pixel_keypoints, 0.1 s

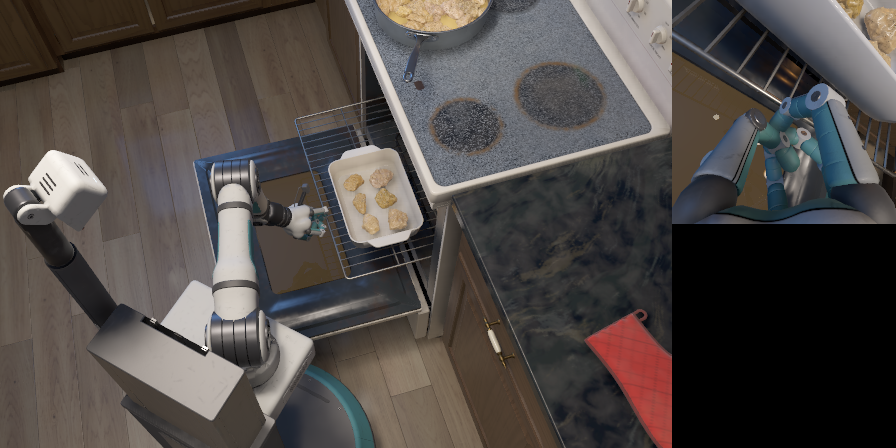R -36 9 2199, 72 18 67, 6 95 -32, 5, tips 0 10 99, 6 -18 120, 1 -7 121, -10 -10 120, -8 -20 117. Camera 2332, -5 -52 -85

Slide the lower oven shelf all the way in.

R468488501497491502498507501t500479530i507519402m511516401r517518399l496526402
